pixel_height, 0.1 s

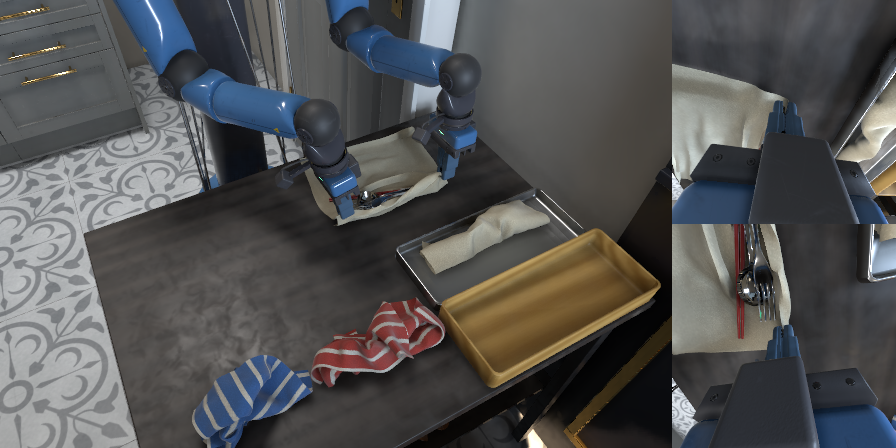R 14 745 679, 21 98 3, 44 -7 -89, 2. L 227 752 794, 3 100 -6, 45 -7 -89, 5. Base. Camera 790, 0 76 65, 100 1 0

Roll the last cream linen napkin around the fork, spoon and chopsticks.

R343204053497500499502 L445166046497500499501 B500500500
